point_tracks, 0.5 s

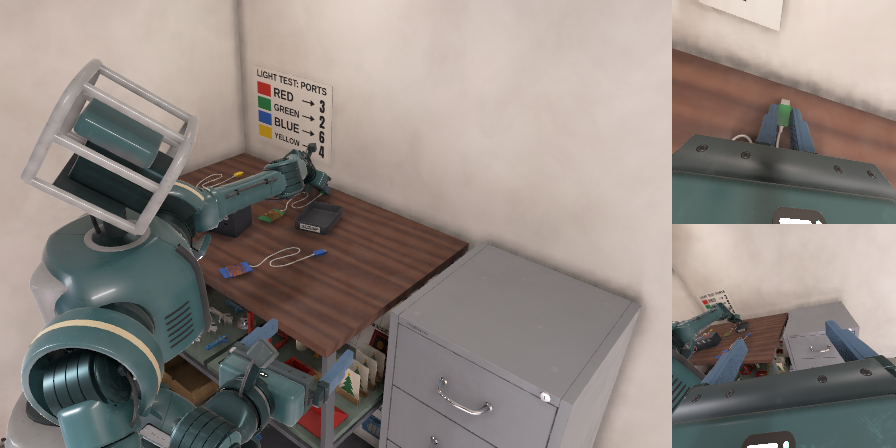R -40 164 804, 49 -35 80, 87 28 -41, 110. L -39 -110 1879, 39 33 86, 82 30 -49, 17. Base. Camera 842, 3 -87 -49
0: (253.3, 394.7, 0.708)
1: (266.9, 326.5, 0.831)
2: (347.8, 361.0, 0.778)
10: (306.4, 173.5, 1.776)
11: (327.4, 190.1, 1.870)
12: (318.0, 186.9, 1.888)
base: (0.000, 0.000, 0.000)

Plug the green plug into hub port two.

10: (305.7, 166.9, 1.763)
11: (324.8, 183.3, 1.861)
12: (319.7, 181.6, 1.871)
